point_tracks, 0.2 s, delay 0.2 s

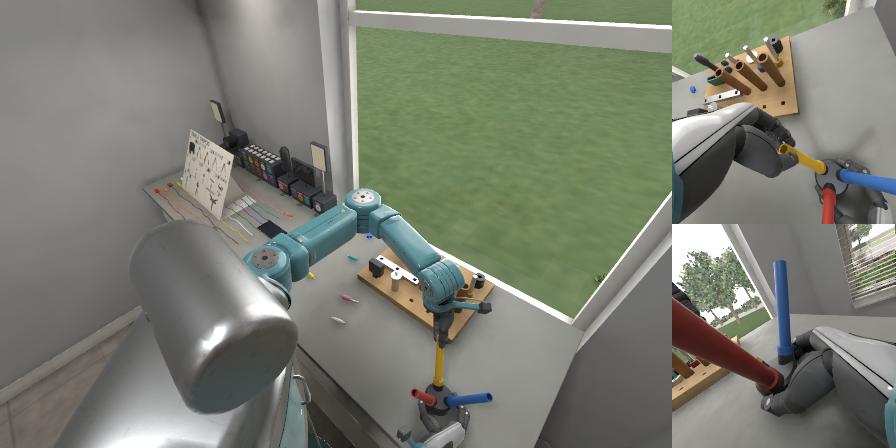R 254 434 772, 8 -33 94, 100 -1 -9, 60, tips 15 9 124, 24 85 126, 7 84 125. L 254 280 755, 2 98 21, -26 21 -94, 8, tips 16 -36 123, 24 -58 125, 6 -59 124. Base. Camera 863, -6 -76 -65
0: (451.1, 447.6, 0.659)
1: (421.3, 398.2, 0.775)
2: (454.7, 399.5, 0.768)
3: (0.015, 0.009, 0.124)
4: (0.024, 0.085, 0.126)
5: (0.007, 0.084, 0.125)
10: (442.5, 292.5, 0.729)
11: (440.3, 342.1, 0.741)
12: (439.7, 335.6, 0.768)
13: (0.016, -0.036, 0.123)
14: (0.024, -0.058, 0.125)
15: (0.006, -0.059, 0.124)
base: (0.000, 0.000, 0.000)

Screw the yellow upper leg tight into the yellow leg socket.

0: (450.9, 447.4, 0.659)
1: (424.2, 398.1, 0.775)
2: (451.4, 399.2, 0.769)
3: (0.016, 0.028, 0.122)
4: (0.023, 0.076, 0.125)
5: (0.006, 0.074, 0.124)
10: (442.1, 292.6, 0.729)
11: (436.5, 339.9, 0.750)
12: (442.8, 337.7, 0.759)
13: (0.015, -0.043, 0.121)
14: (0.023, -0.055, 0.124)
15: (0.007, -0.057, 0.123)
